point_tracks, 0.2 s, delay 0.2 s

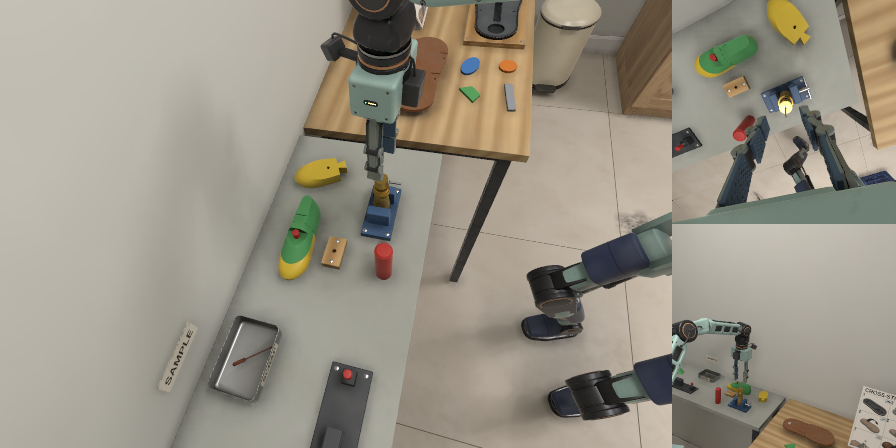R 75 -111 621, 9 50 86, 38 -82 43, 50. Camera 1472, -11 -50 -86
0: (382.0, 96.7, 0.518)
1: (373.5, 170.9, 0.606)
2: (387.8, 139.1, 0.636)

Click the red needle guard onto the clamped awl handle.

0: (414.2, 129.5, 0.465)
1: (381.2, 209.5, 0.542)
2: (381.2, 167.8, 0.585)
